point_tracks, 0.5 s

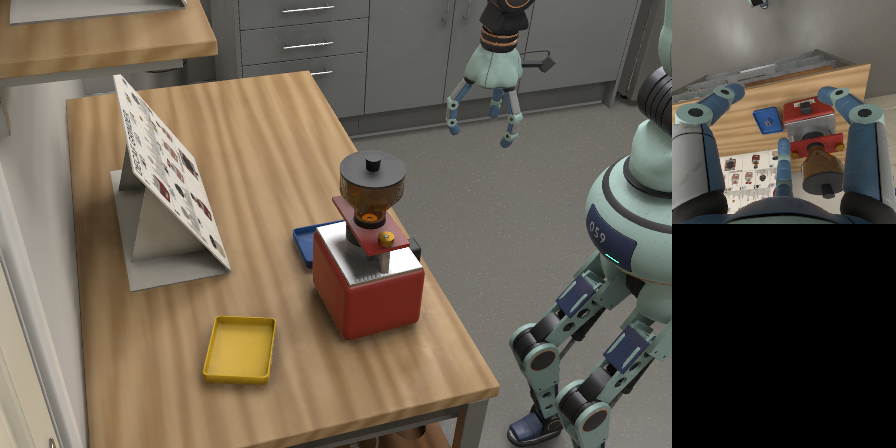R 258 -171 1339, -2 79 62, -42 55 -72, 90, tips 0 -58 149, 44 26 149, -44 26 149. Base. Camera 1002, 2 -79 -61
0: (494.2, 60.7, 1.265)
1: (492.7, 109.9, 1.378)
2: (474.5, 139.2, 1.299)
3: (0.000, -0.058, 0.149)
4: (0.044, 0.026, 0.149)
5: (-0.044, 0.026, 0.149)
base: (0.000, 0.000, 0.000)

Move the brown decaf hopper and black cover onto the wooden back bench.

0: (481.8, 51.6, 1.222)
1: (507.0, 110.6, 1.318)
2: (435.0, 125.0, 1.274)
3: (0.000, -0.068, 0.147)
4: (0.059, 0.034, 0.146)
5: (-0.059, 0.034, 0.146)
